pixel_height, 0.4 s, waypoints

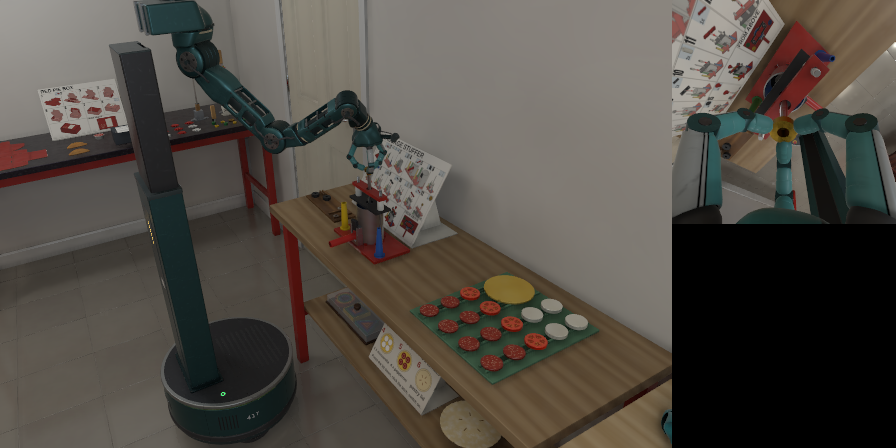R 71 644 1589, 1 100 1, -80 2 -59, 25, tips 0 -23 136, 18 11 136, -16 9 136. Base. Camera 906, -2 46 89, 100 5 0

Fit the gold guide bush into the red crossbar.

R367171259500500499485t500502499i496496498m503496498 B500500500
